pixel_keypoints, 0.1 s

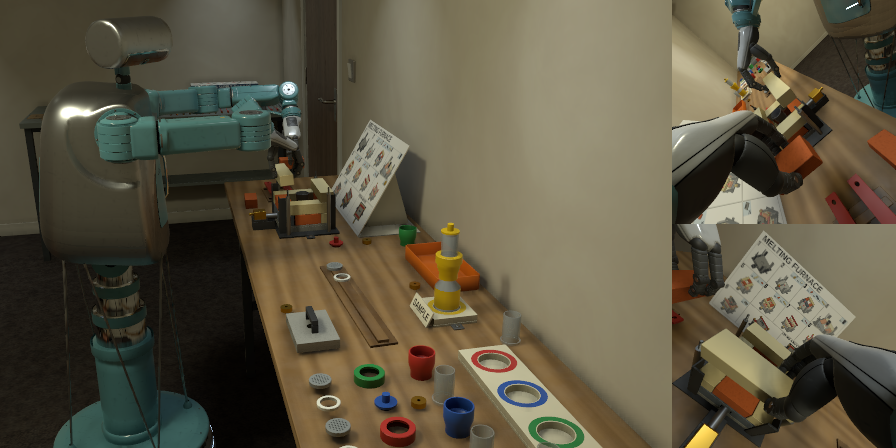R -150 -149 2054, -1 92 38, 97 -8 21, 35, tips 15 20 124, 21 69 125, 4 70 125. L -148 -212 2286, 0 95 33, -23 -32 92, 34, tips 14 -22 124, 21 -71 125, 4 -71 125. Base. Camera 699, -1 -95 -32

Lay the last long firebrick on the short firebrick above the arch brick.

R448374503441433504455431503t502524494i500483495m500491497 L453348500453400497456404503t501477494i500515496m500509497 B500500500
